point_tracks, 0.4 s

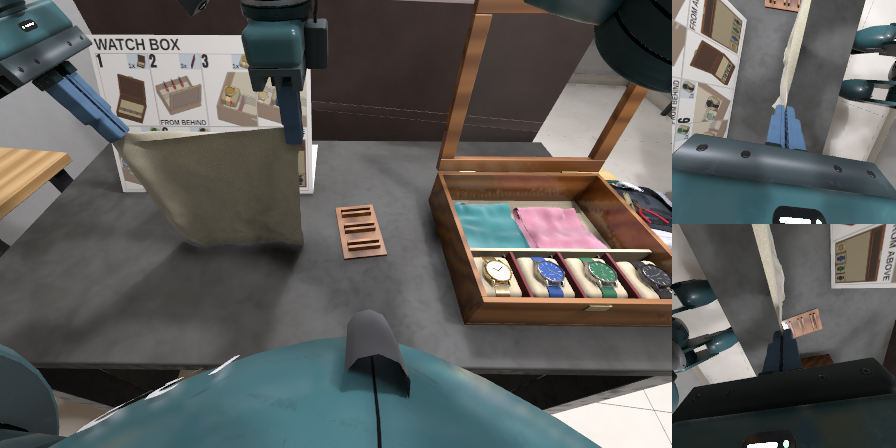R -52 -115 352, 1 66 75, 1 -75 66, 2. L -277 -118 352, 37 61 70, 0 75 -66, 2. Base. Head 6 49. Camera 432, 0 -66 -75
0: (277.0, 12.9, 0.262)
1: (292.1, 135.4, 0.345)
2: (293.9, 125.9, 0.359)
10: (-5.1, 19.9, 0.268)
11: (106.6, 132.4, 0.345)
12: (115.8, 123.1, 0.360)
base: (0.000, 0.000, 0.000)
head: (0.100, 0.851)

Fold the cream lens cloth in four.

0: (277.8, 34.2, 0.266)
1: (292.4, 149.8, 0.350)
2: (294.1, 140.7, 0.363)
10: (0.0, 40.4, 0.272)
11: (109.3, 147.2, 0.349)
12: (118.2, 137.5, 0.363)
head: (0.101, 0.851)
